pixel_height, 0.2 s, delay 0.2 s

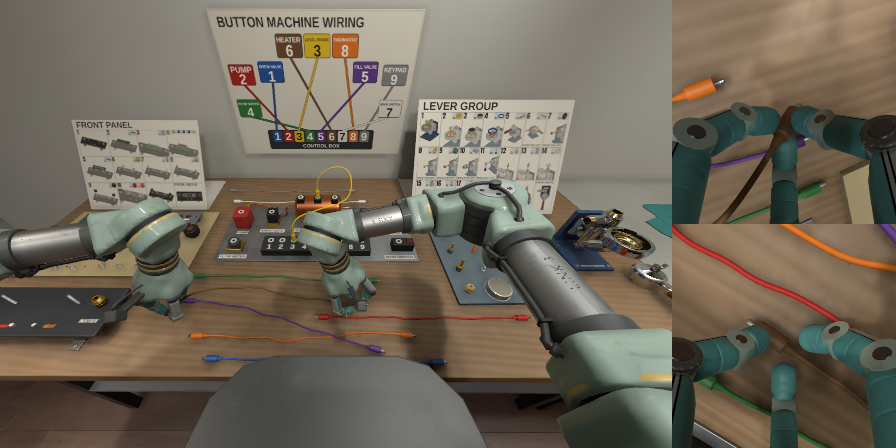R 45 528 297, 29 96 -2, -95 29 9, 23, tips 0 -19 146, 17 10 147, -17 10 146. L -355 481 252, -28 96 -7, -93 -29 -23, 9, tips 0 14 144, 10 -6 144, -11 -6 144. Base. Head 0 42. Camera 548, 0 68 74, 100 0 0

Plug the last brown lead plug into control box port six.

R358302015500500500501t500500500i500500500m500500500 L170308066500500500491t500493497i488506493m512505493 B500500500
